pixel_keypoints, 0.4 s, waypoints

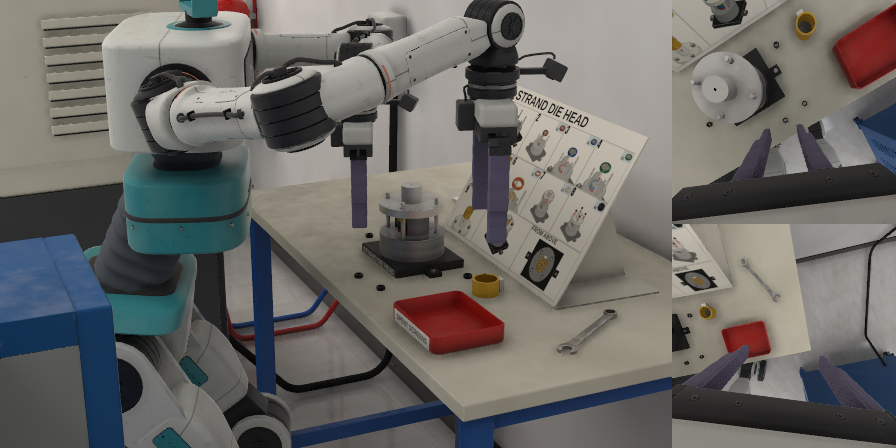R 205 -10 1504, 2 95 32, 2 32 -95, 128. L 40 -15 1878, 2 95 33, -3 33 -94, 47. Base. Camera 706, -2 -95 -32

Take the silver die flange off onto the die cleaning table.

R653357500 L551318511551430511551413511 B500500500
